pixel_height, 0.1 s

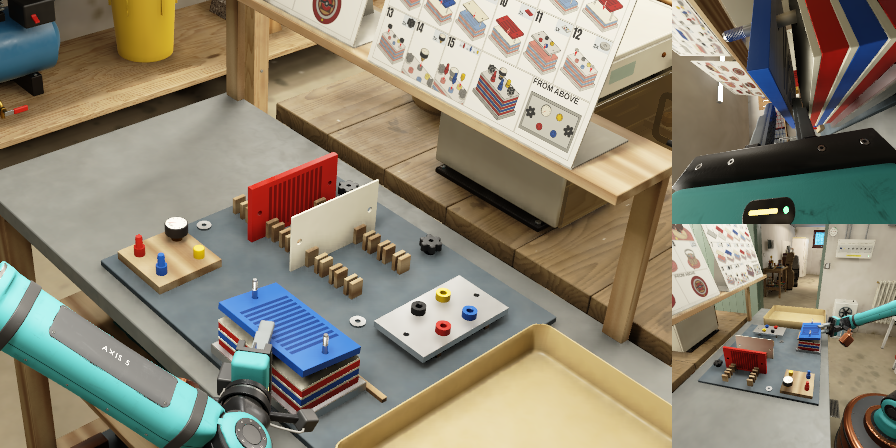R -48 1037 1225, 15 -1 99, 0 100 1, 24. Base. Camera 1146, 3 56 83, 100 -5 0

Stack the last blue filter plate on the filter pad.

R263339108500500499499 B500500500
